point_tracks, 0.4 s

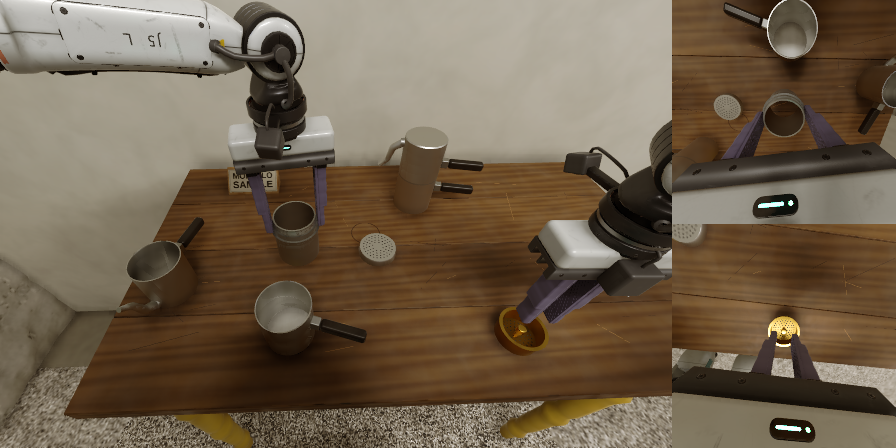R 288 124 413, 0 68 73, 100 0 0, 26. L -69 -7 485, 0 68 73, -98 15 -13, 74. Base. Camera 467, 0 -69 -73
0: (593.6, 260.8, 0.325)
1: (522.4, 310.7, 0.413)
2: (555.0, 310.8, 0.413)
10: (284.4, 157.6, 0.397)
11: (265.2, 222.8, 0.479)
12: (321.6, 214.6, 0.491)
base: (0.000, 0.000, 0.000)

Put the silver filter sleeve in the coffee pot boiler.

0: (593.9, 261.1, 0.325)
1: (522.5, 311.0, 0.412)
2: (555.2, 311.1, 0.412)
10: (264.1, 138.9, 0.294)
11: (251.7, 236.6, 0.363)
12: (306.6, 206.6, 0.400)
